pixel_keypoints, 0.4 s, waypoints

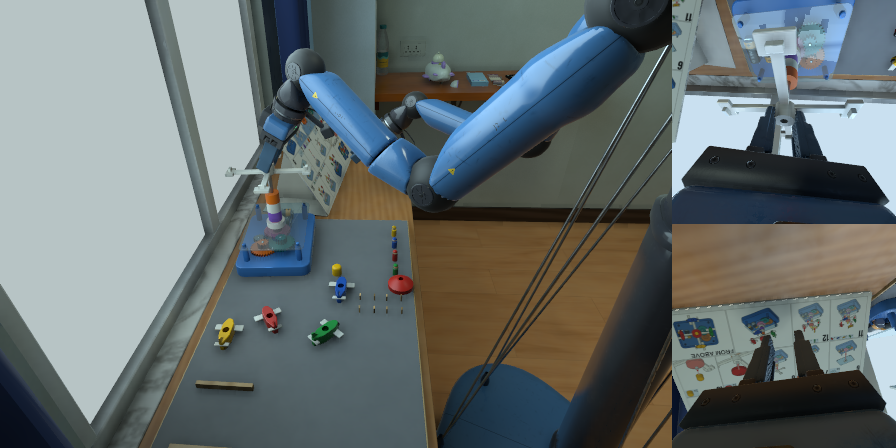R 60 -207 1272, -73 56 40, -3 56 -83, 30. L -149 -135 922, -41 68 61, -28 54 -79, 26. Base. Camera 1502, -4 -83 -55

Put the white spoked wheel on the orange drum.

L451354515431423525434417503 B500500500
